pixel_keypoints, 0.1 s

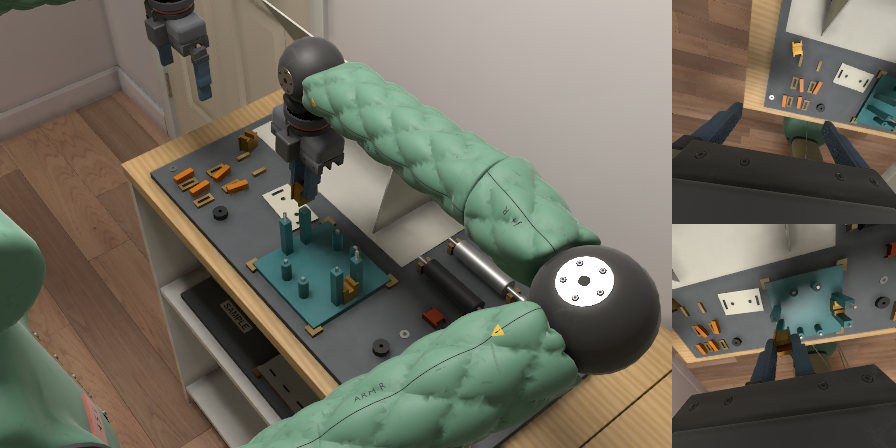R -48 -59 1231, -8 68 73, 62 61 -49, 21. L -245 -243 1347, 1 69 73, 62 57 -55, 110. Camera 1033, -1 -68 -73

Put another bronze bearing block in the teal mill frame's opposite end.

R463365523455447517463459525 L338180500
